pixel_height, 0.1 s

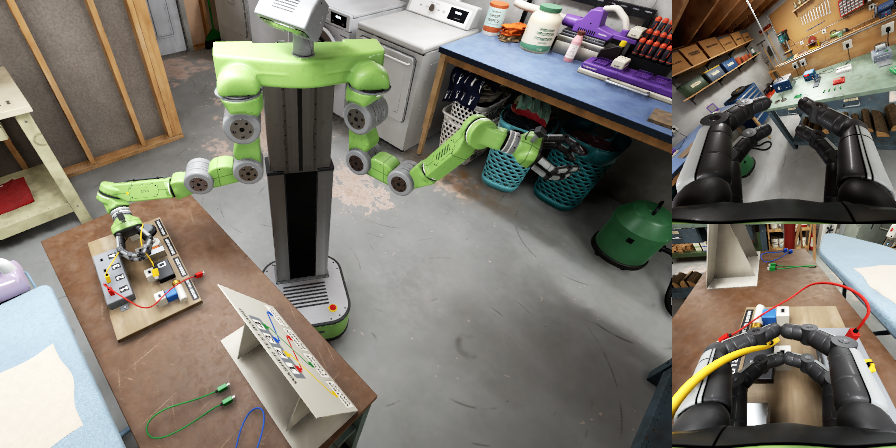R -587 961 761, 53 41 -74, -81 -1 -58, 0, tips 18 -10 140, 18 4 137, -18 6 138, -18 -6 138. L 651 535 786, 93 10 -35, -36 48 -80, 29, tips 18 23 147, 18 -23 146, -18 -23 146, -18 23 146. Base. Camera 1078, 4 71 70, 100 -6 0

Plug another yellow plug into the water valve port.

R139254123510501506527t500482508i500522510m500520509r500480509 L571162543500500500501t500501500i500500500m500500500r500500500 B500500500
